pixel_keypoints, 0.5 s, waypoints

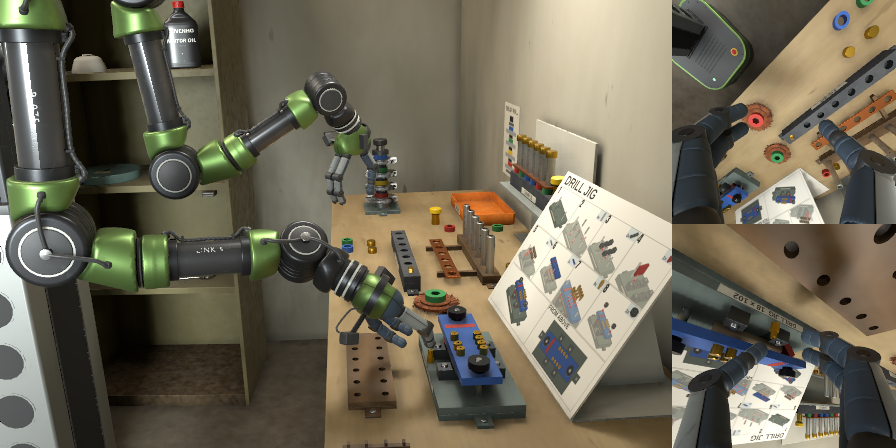R 127 182 993, 60 62 51, -63 -2 77, 37, tips 0 -27 145, 12 27 146, -12 27 146. L 42 -70 1374, 5 96 29, 75 -22 63, 78, tips 0 48 146, 12 -47 147, -12 -47 147. Base. Camera 531, -4 -96 -29

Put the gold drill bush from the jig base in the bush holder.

R540622476598678486567680482t500498501i500501500m500500500 L515372500534446502500458498t500500500m500500500 B500500500
